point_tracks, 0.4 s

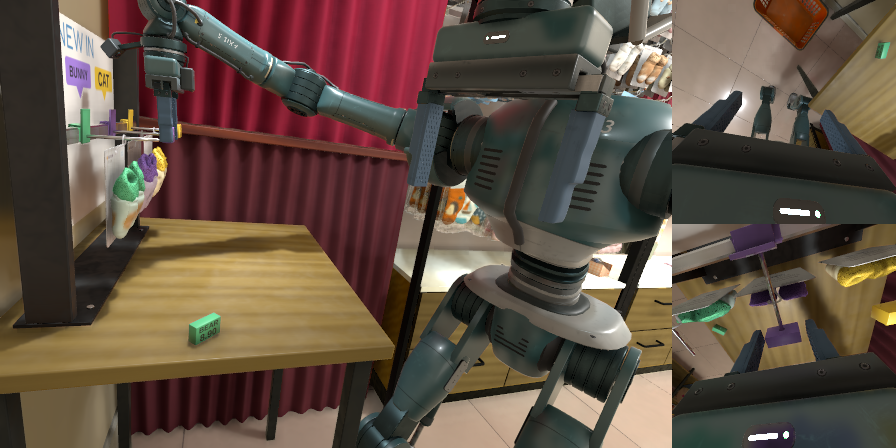R -302 -163 627, -8 96 28, -30 -29 91, 58. L 116 -31 287, -14 95 26, -61 -29 74, 110. Base. Camera 304, 14 -95 -26
0: (164.3, 60.6, 0.593)
1: (164.9, 134.3, 0.591)
2: (170.8, 131.7, 0.662)
10: (516.2, 25.7, 0.256)
11: (414.4, 171.3, 0.335)
12: (561.3, 206.1, 0.239)
base: (0.000, 0.000, 0.000)

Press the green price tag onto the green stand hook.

0: (171.9, 56.3, 0.594)
1: (172.4, 129.9, 0.592)
2: (177.4, 127.8, 0.663)
10: (516.0, 25.9, 0.256)
11: (414.3, 171.5, 0.335)
12: (561.2, 206.3, 0.239)
